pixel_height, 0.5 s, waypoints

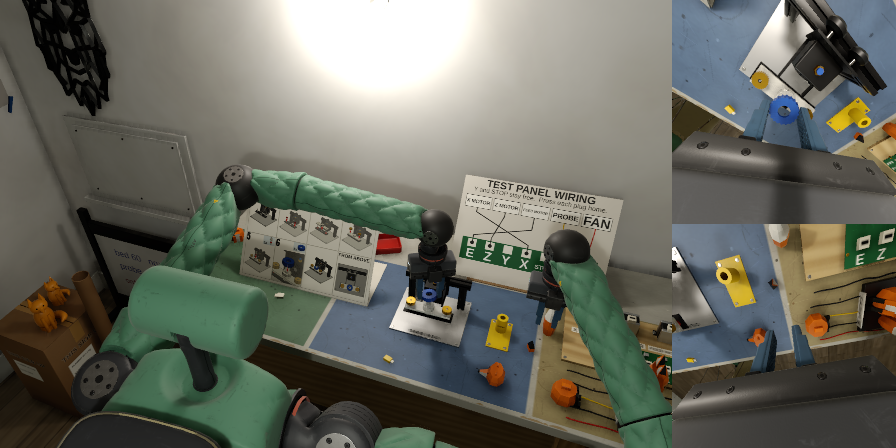R 443 912 827, 0 100 0, 92 0 -38, 23. L 194 944 961, 0 100 0, 100 0 8, 39. Base. Camera 1078, -3 60 80, 100 5 0

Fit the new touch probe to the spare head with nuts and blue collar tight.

R546319166 L429293131509500501494 B500500500
